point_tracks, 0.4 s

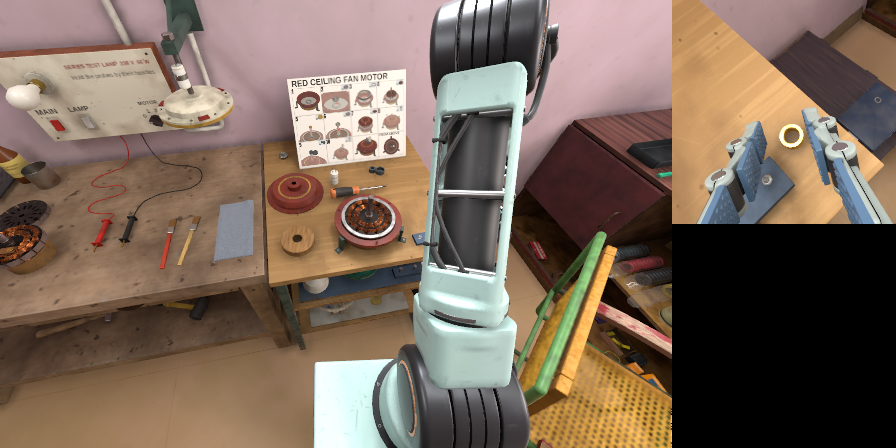R 351 -4 797, 22 -6 97, 95 25 -20, 37. Base. Camera 669, 0 -62 -78
0: (463.9, 223.9, 0.680)
1: (443.8, 219.1, 0.803)
2: (463.9, 223.9, 0.791)
base: (0.000, 0.000, 0.000)

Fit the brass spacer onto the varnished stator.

0: (462.8, 225.4, 0.684)
1: (443.9, 219.9, 0.807)
2: (463.8, 225.1, 0.795)
